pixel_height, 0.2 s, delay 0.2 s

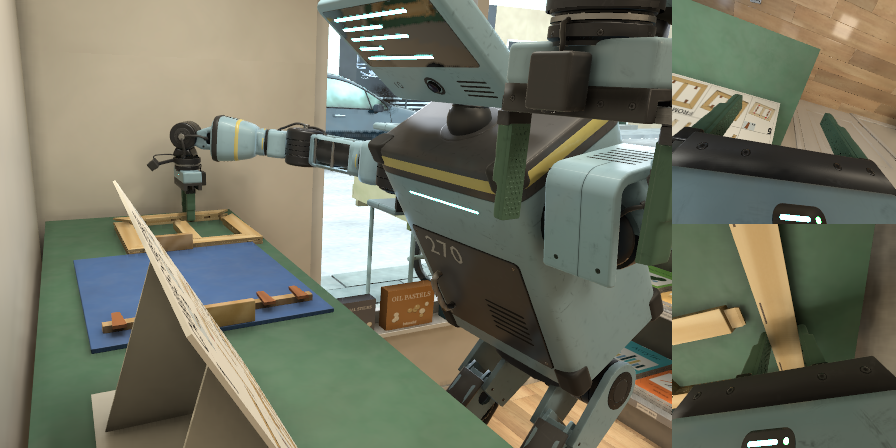R -378 369 1459, 0 100 0, -46 0 89, 38. L 170 93 387, 0 100 0, 49 0 -87, 110. Base. Camera 388, 1 25 97, 100 -4 0

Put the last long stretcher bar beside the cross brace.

R188215018500500500490 B500500500
